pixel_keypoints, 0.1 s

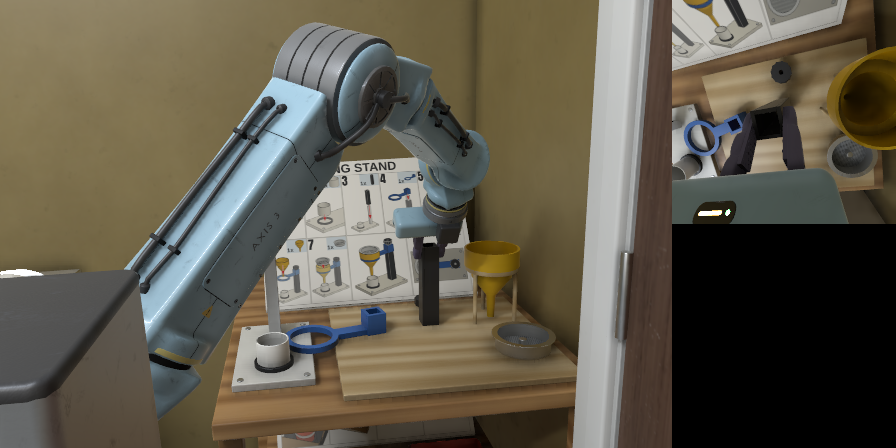R 171 44 936, 0 71 70, 100 -7 7, 28. Base. Camera 1258, -5 -97 -23

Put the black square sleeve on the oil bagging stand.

R609448497589530498610528497
